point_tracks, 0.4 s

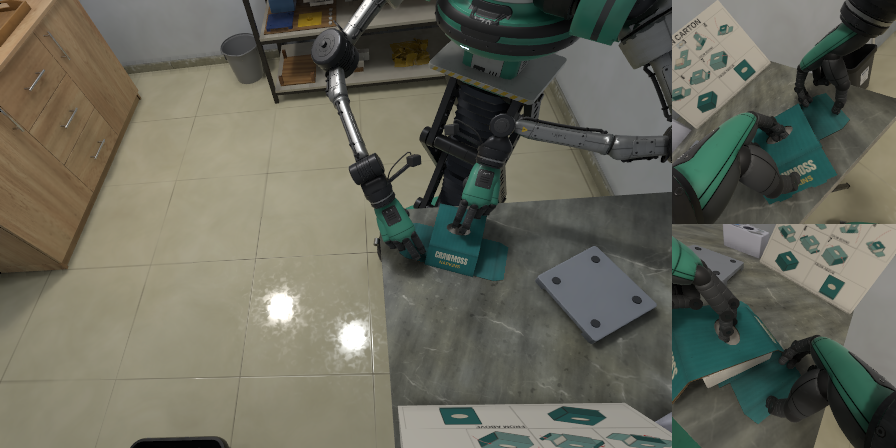R 191 40 927, 43 45 78, 25 78 -58, 51, tips 18 16 124, 24 81 125, 7 82 124, -10 41 64, -21 39 58. L 305 -25 914, -3 55 83, 32 -78 53, 54, tips 15 -17 124, 24 -82 126, 6 -90 125, -10 -40 61, -21 -39 55. Base. Camera 834, -12 -54 -83
0: (397.8, 216.7, 0.833)
1: (407.2, 227.9, 0.947)
2: (417.6, 250.9, 0.906)
3: (0.018, 0.016, 0.124)
4: (0.024, 0.081, 0.125)
5: (0.007, 0.082, 0.124)
6: (-0.010, 0.041, 0.064)
7: (-0.021, 0.039, 0.058)
10: (477.1, 180.7, 0.815)
11: (462.4, 201.2, 0.934)
12: (458.0, 224.6, 0.895)
13: (0.015, -0.017, 0.124)
14: (0.024, -0.082, 0.126)
15: (0.006, -0.090, 0.125)
16: (-0.010, -0.040, 0.061)
17: (-0.021, -0.039, 0.055)
base: (0.000, 0.000, 0.000)

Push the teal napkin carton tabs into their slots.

0: (397.7, 218.9, 0.843)
1: (406.4, 228.4, 0.959)
2: (417.4, 252.6, 0.917)
3: (0.015, 0.012, 0.125)
4: (0.023, 0.081, 0.125)
5: (0.006, 0.081, 0.125)
7: (-0.021, 0.039, 0.059)
10: (477.6, 183.2, 0.811)
11: (462.5, 205.8, 0.927)
12: (458.4, 224.8, 0.895)
13: (0.015, -0.025, 0.123)
14: (0.023, -0.073, 0.125)
15: (0.007, -0.084, 0.125)
16: (-0.010, -0.041, 0.059)
17: (-0.021, -0.040, 0.053)
